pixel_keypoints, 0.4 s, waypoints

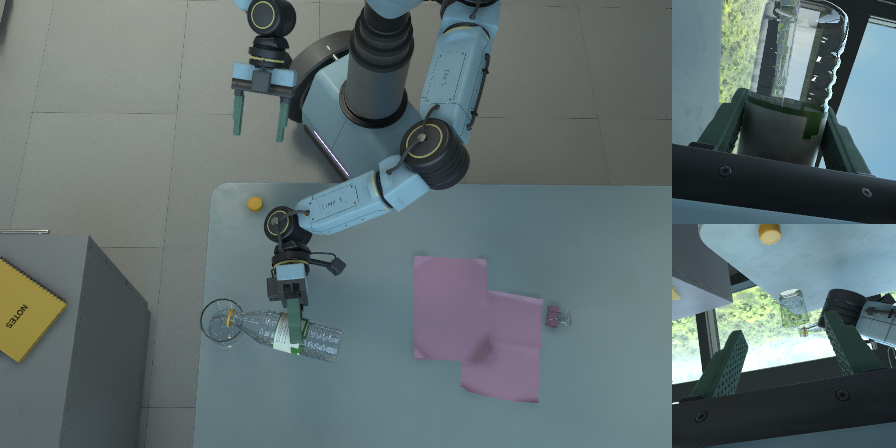R -145 -172 1234, -15 95 26, 99 16 -3, 70. L -66 200 1129, 10 92 -37, -1 -37 -93, 60. Camera 1244, 3 -38 -93

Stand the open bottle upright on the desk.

R430265500 L455573499459665501462679496
